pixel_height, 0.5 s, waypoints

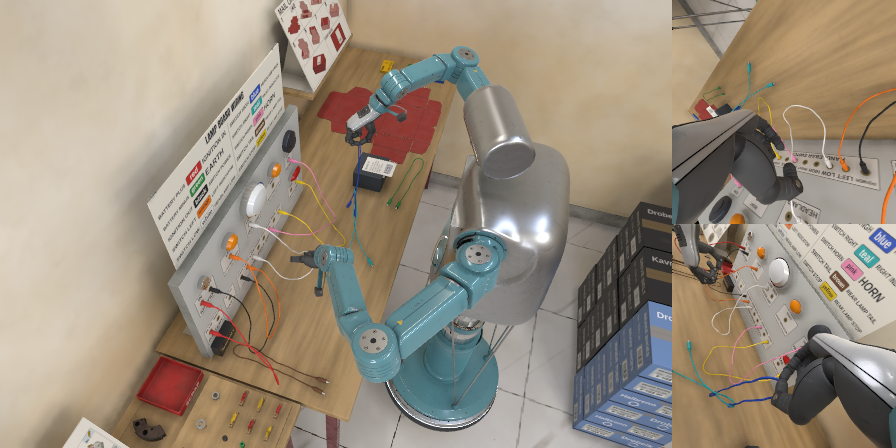R 75 1010 1167, 0 100 0, -98 0 -20, 0, tips 18 39 107, 19 51 108, 7 45 63. L -105 1121 810, -85 38 36, -53 -64 -56, 13, tips 18 -27 107, 18 -67 108, 6 -43 74. Base. Camera 1329, 0 77 64, 100 0 0

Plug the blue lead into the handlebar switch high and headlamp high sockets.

R362125400500500500500t501507496i502495496m500499501 L296257208500500500501t500501501i500500500m500500500 B500500500
